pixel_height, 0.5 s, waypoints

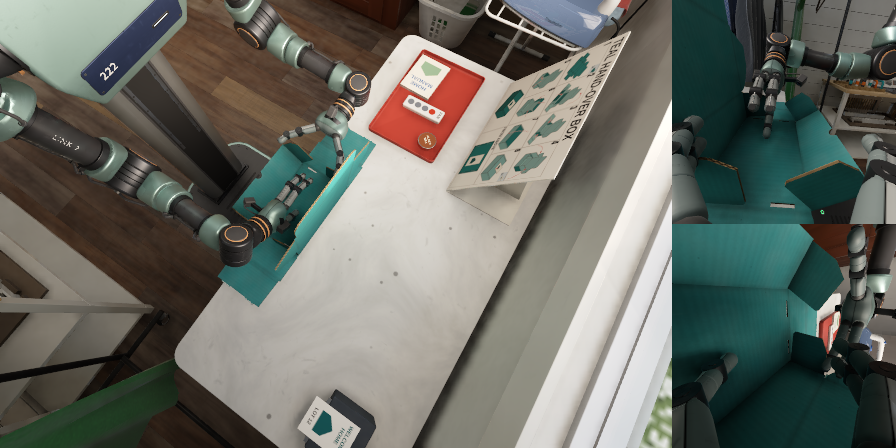R -130 787 300, 47 57 67, 33 -82 47, 104, tips 0 -61 145, 12 61 147, -12 61 147. L -105 751 394, -57 11 -82, -82 -6 57, 126, tips 0 91 135, 12 -89 137, -12 -89 136. Base. Camera 853, -4 96 28, 100 4 0

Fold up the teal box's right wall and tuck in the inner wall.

R299199057499500500521t500475492i500500500m500500500 L306160078487500486500t500499501i500505503m500502503 B500500500
